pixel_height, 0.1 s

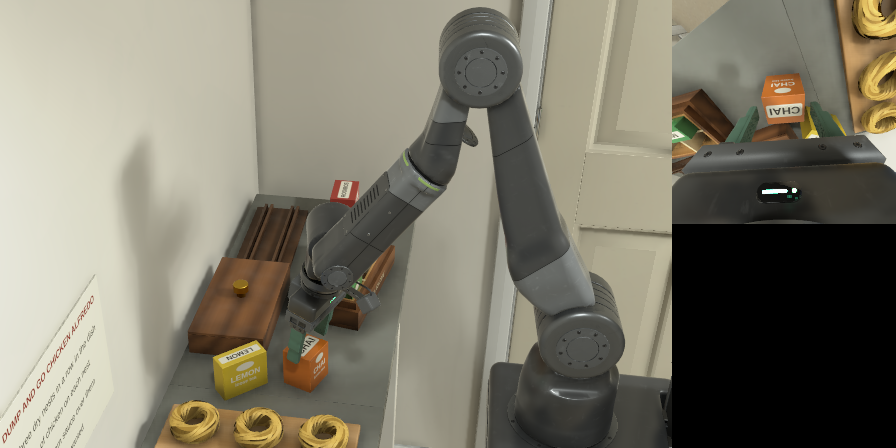R -41 970 1221, -18 98 11, -50 0 -86, 73. Base. Camera 1051, 0 52 85, 100 0 0

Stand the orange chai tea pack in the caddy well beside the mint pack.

R305346065500500500500 B500500500
